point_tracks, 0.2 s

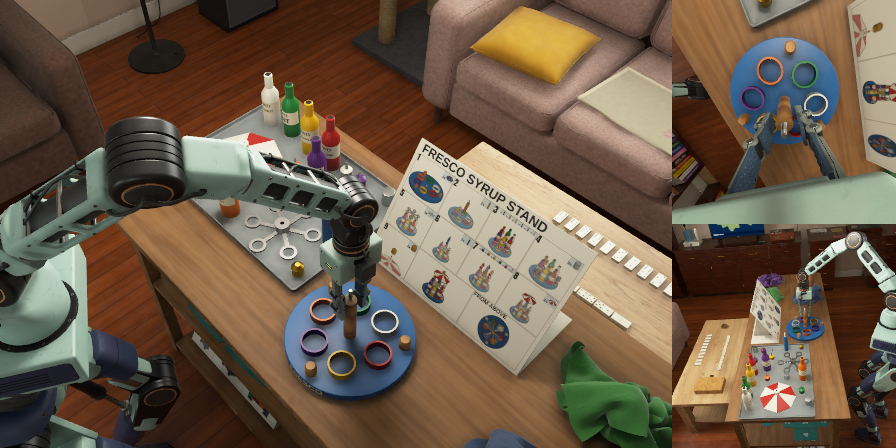R 27 151 1247, 1 66 75, 79 -46 40, 37. Base. Camera 1184, -1 -65 -76
0: (349.7, 263.5, 1.157)
1: (337.4, 309.7, 1.236)
2: (360.5, 294.4, 1.259)
base: (0.000, 0.000, 0.000)

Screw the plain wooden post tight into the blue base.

0: (350.1, 264.3, 1.157)
1: (343.4, 313.7, 1.232)
2: (355.6, 291.1, 1.265)
